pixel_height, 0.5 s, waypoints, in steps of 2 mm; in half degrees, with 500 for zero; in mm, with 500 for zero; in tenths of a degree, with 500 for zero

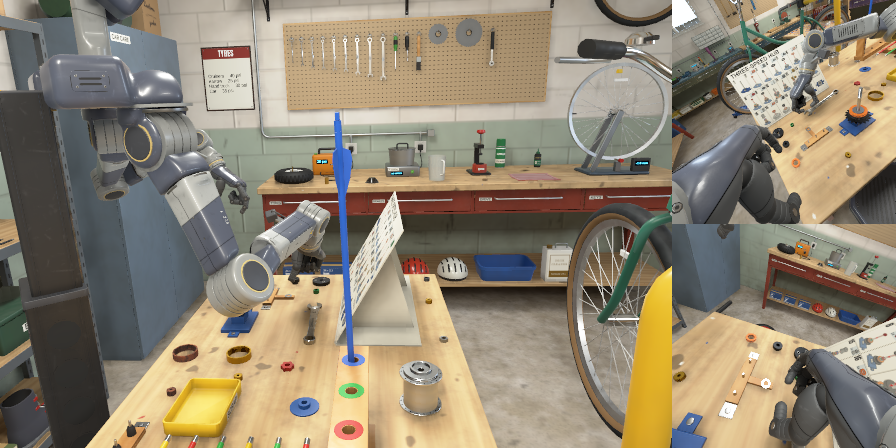R -125 458 1173, -34 94 4, 21 3 98, 15, tips 17 25 106, 17 67 108, 6 44 74, -10 40 66, -21 39 59. L -323 313 1356, -6 97 -25, -97 0 25, 41, tips 15 -9 117, 15 -85 118, 6 -44 74, -10 -40 66, -22 -39 60. Base. Camera 1393, -1 26 97, 100 3 0

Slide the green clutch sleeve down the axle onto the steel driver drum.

R311283450502537497496t500502500i500500501m500500501r500500500l500501500 L229211540500500500501t501500500m500500500r500500500l500500500 B500500500
